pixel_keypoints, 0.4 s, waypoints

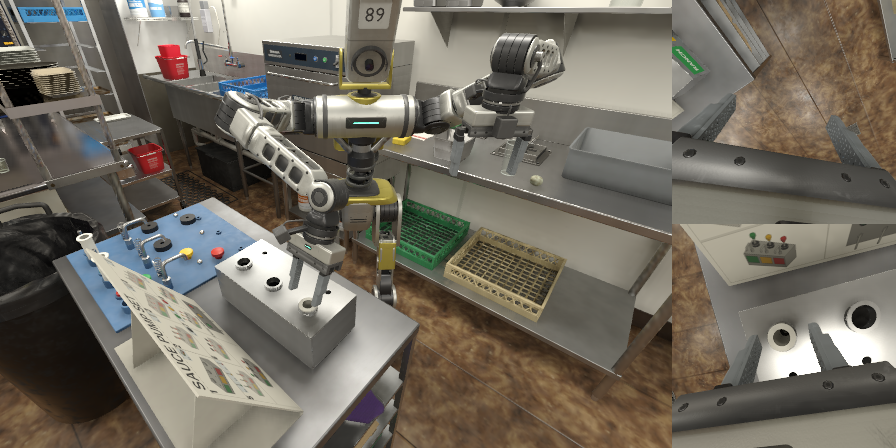R -64 139 671, -24 92 31, -74 -38 55, 58. L 301 -113 666, 0 83 55, 100 -2 4, 110. Base. Camera 646, 0 -83 -55

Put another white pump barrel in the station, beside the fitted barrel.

R440493508442585510419560509 L661326500 B500500500
